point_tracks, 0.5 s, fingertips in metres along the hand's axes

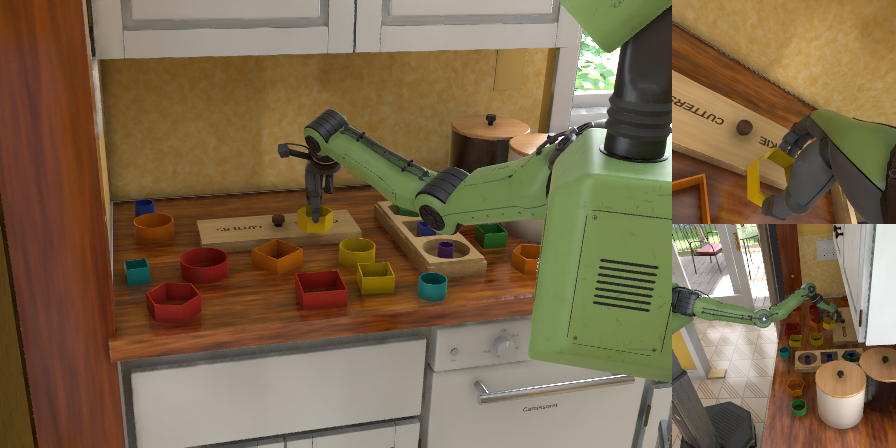R -43 -32 1653, -2 92 40, -6 -40 92, 60, tips 16 7 125, 24 81 125, 7 82 125, -10 43 56. Base. Camera 710, 2 -92 -39
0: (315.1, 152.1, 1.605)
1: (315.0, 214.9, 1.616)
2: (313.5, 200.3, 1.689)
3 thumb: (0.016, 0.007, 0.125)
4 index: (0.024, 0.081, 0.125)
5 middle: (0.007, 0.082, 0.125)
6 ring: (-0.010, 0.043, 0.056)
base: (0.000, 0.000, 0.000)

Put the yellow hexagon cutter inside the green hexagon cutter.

0: (314.7, 152.1, 1.607)
1: (314.5, 213.5, 1.624)
2: (313.4, 201.6, 1.684)
3 thumb: (0.016, 0.019, 0.124)
4 index: (0.023, 0.075, 0.124)
5 middle: (0.007, 0.076, 0.124)
base: (0.071, -0.009, -0.271)
